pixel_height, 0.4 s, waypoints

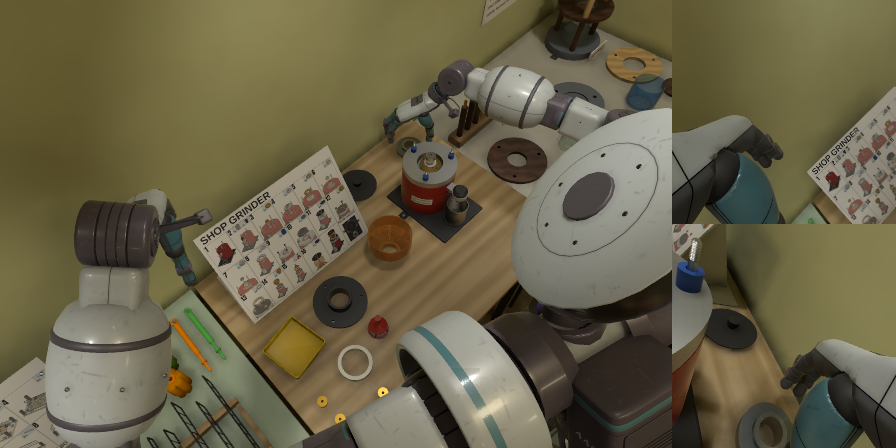R 137 1139 1027, 0 100 1, -99 0 13, 97, tips 21 -1 153, 33 117 155, 9 117 154. L -342 699 411, 0 100 0, 45 0 -89, 119, tips 21 14 152, 30 -130 154, 6 -130 154. Base. Camera 1208, -7 85 53, 100 9 0

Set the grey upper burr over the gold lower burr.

R409145027500500500501t500500500i500499500m500499500 L175243509 B500500500
